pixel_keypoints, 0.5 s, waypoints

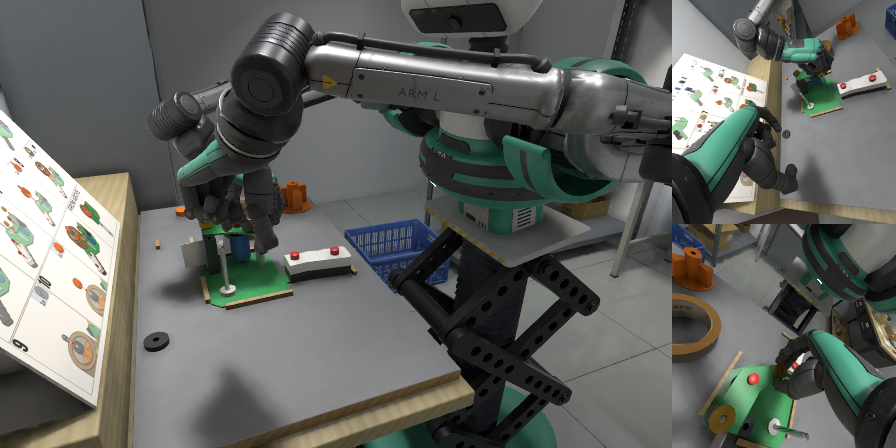R -140 -3 765, 1 90 43, 94 -16 30, 20, tips 14 30 125, 24 65 126, 6 65 126, -10 40 66, -21 40 59. L -103 17 491, 0 90 44, 67 33 -67, 37, tips 15 -11 113, 15 -83 114, 7 -44 74, -10 -40 66, -21 -39 60. Base. Camera 440, -1 -90 -43

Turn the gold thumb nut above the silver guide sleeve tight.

R412397501413496511425496491t504525489i498488495m499490494r500500495l500500497 L397363500420534503396509497t499500500i500500500m500500500r500500500l501500500 B500500500
